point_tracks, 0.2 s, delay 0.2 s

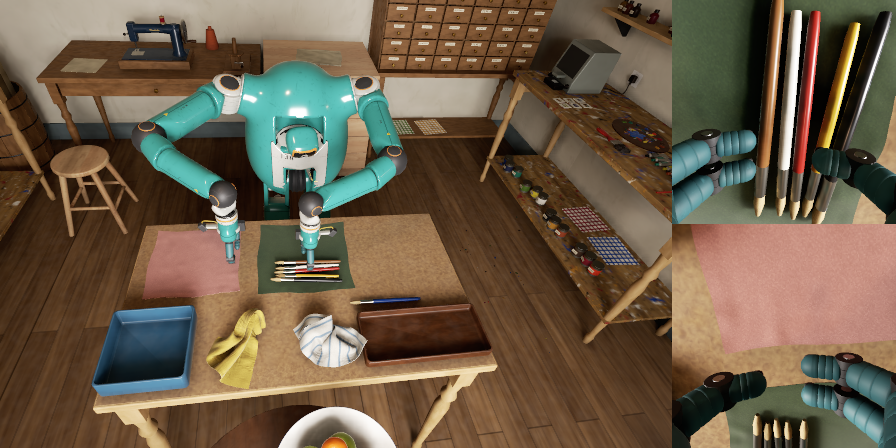R -312 91 1201, -6 72 69, -13 -69 71, 24, tips 0 -21 130, 12 20 131, -12 20 131. L -90 113 1265, -9 72 69, 15 69 -70, 39, tips 0 28 129, 12 -27 131, -12 -27 131. Base. Camera 1000, 7 -72 -69
0: (227.3, 224.4, 1.118)
1: (231.8, 258.3, 1.185)
2: (232.6, 247.5, 1.216)
3: (0.000, -0.021, 0.130)
4: (0.012, 0.020, 0.131)
5: (-0.012, 0.020, 0.131)
10: (308.6, 232.0, 1.182)
11: (308.0, 265.4, 1.244)
12: (306.1, 251.6, 1.285)
13: (0.000, 0.028, 0.129)
14: (0.012, -0.027, 0.131)
15: (-0.012, -0.027, 0.131)
base: (0.000, 0.000, 0.000)

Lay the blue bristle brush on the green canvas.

0: (227.4, 224.5, 1.118)
1: (231.8, 258.4, 1.185)
2: (232.7, 247.6, 1.216)
4: (0.012, 0.019, 0.131)
5: (-0.012, 0.019, 0.131)
10: (317.9, 233.3, 1.172)
11: (317.1, 268.5, 1.230)
12: (314.3, 251.5, 1.280)
13: (0.000, 0.037, 0.135)
14: (0.012, -0.036, 0.136)
15: (-0.012, -0.036, 0.136)
